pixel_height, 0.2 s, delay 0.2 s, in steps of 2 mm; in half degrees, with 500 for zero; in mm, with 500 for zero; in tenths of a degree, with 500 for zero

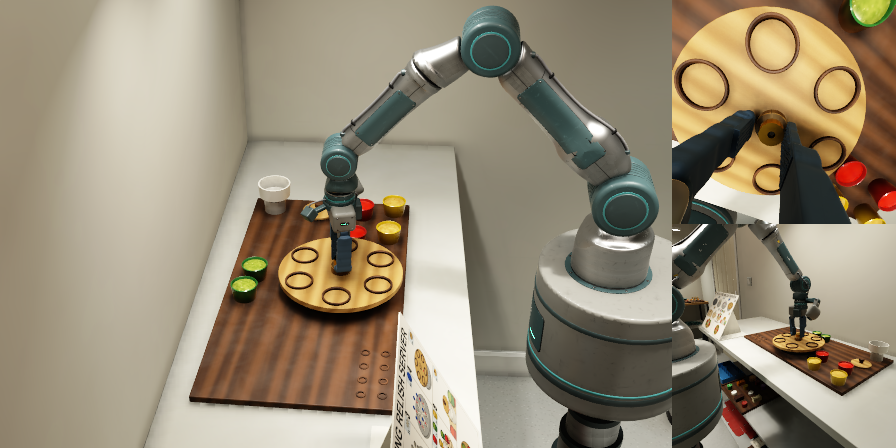R 3 1076 1595, -1 100 6, -17 -6 98, 37. Base. Camera 2026, 0 53 85, 100 0 0

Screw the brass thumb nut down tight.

R337254475500479500500 B500500500
